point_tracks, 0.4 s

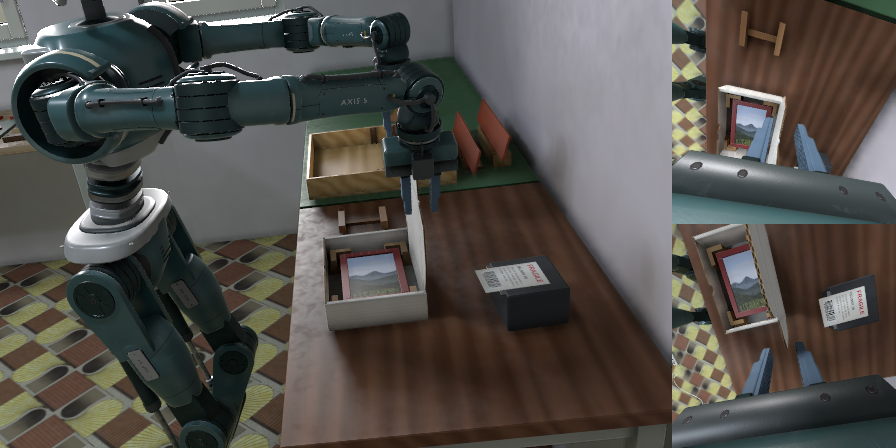R 139 -32 1106, 10 79 60, 99 -11 -3, 32. L 130 -184 1380, 13 88 45, 99 -12 -4, 30. Base. Camera 747, -12 -88 -46
0: (418.0, 139.8, 1.034)
1: (404.2, 204.9, 1.106)
2: (435.7, 201.6, 1.105)
10: (393.3, 75.6, 1.326)
11: (410.7, 131.6, 1.379)
12: (386.2, 134.7, 1.381)
base: (0.000, 0.000, 0.000)

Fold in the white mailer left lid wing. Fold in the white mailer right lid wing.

0: (419.2, 153.8, 1.051)
1: (407.3, 216.8, 1.124)
2: (434.7, 213.9, 1.123)
10: (394.8, 93.4, 1.345)
11: (410.1, 148.1, 1.398)
12: (389.3, 150.8, 1.400)
